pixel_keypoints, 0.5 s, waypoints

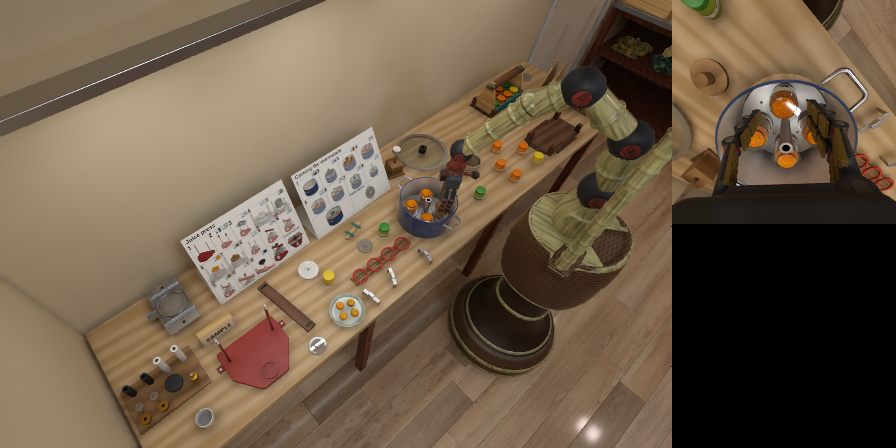R 439 -97 1682, -1 58 82, -10 81 -57, 75. Base. Camera 1435, 0 -57 -82

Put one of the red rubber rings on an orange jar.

R610428429602447431605470438 B500500500
